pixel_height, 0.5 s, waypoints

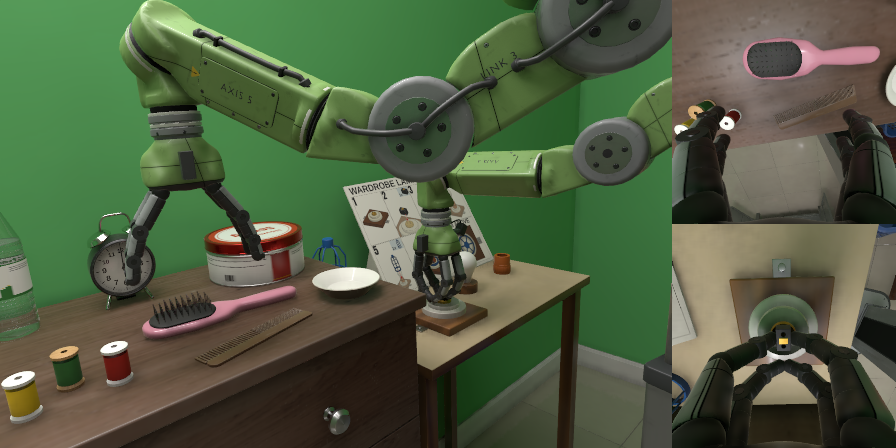R 187 360 888, 0 100 0, 63 0 -77, 11, tips 18 -13 146, 18 13 146, -18 6 146, -18 -5 146. L -187 152 545, 0 100 0, 89 0 45, 126, tips 18 74 147, 18 -74 147, -18 -74 147, -18 74 147. Base. Camera 419, -2 22 98, 100 7 0

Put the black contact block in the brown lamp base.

R437294057500500500516t500491500i500509500m500512500r500488501 L195258267500500500500 B500500500
